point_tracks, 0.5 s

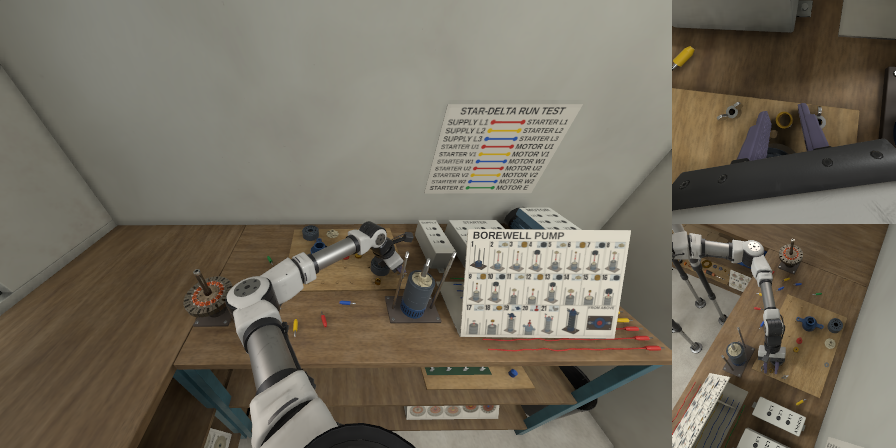R 225 151 803, 53 54 65, 35 57 -75, 35. Base. Camera 624, 0 -80 -59
0: (384.8, 249.8, 0.724)
1: (393.6, 259.9, 0.823)
2: (402.1, 270.8, 0.782)
base: (0.000, 0.000, 0.000)

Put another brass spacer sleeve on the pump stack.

0: (384.9, 250.1, 0.723)
1: (395.5, 262.3, 0.814)
2: (400.2, 268.4, 0.791)
